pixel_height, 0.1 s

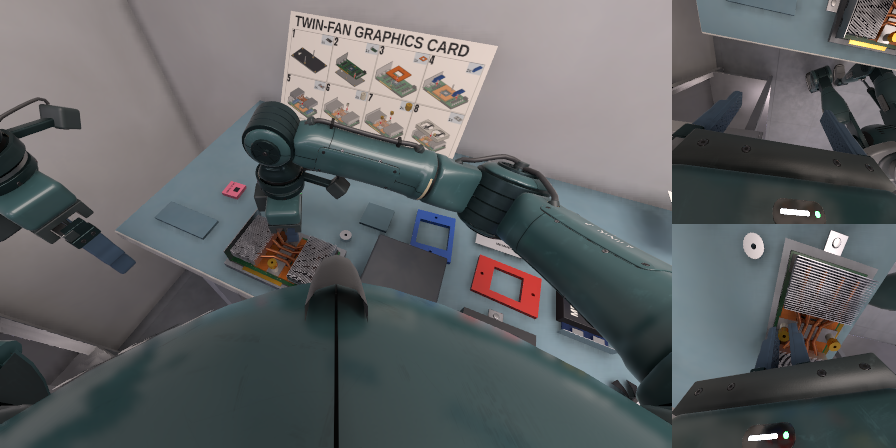R -79 419 286, -1 100 0, 6 0 -100, 15. L -321 307 188, 0 100 0, 88 0 -47, 110. Base. Head 0 54. Camera 476, 0 81 58, 100 0 0

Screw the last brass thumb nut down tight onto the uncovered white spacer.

R292229057500500500515 L090243168 B500500500
